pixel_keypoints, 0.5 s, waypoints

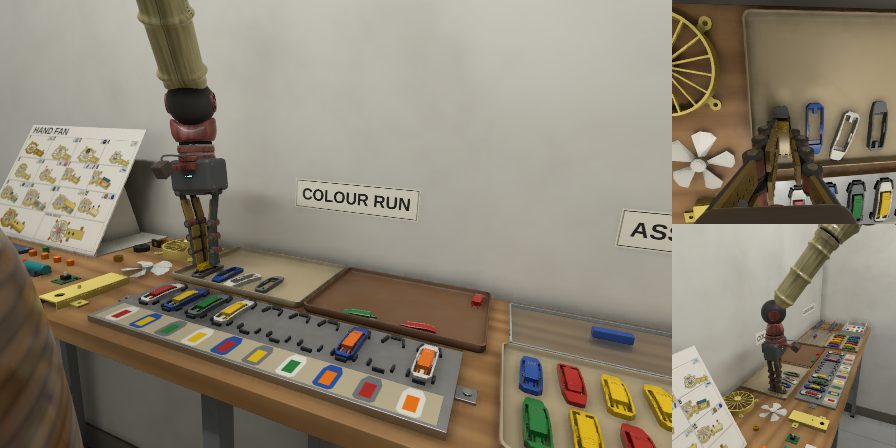R -243 58 722, 4 98 18, 93 3 -38, 13. Base. Camera 267, 4 -97 -22

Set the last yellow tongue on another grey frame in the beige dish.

R364455503365549501377549504
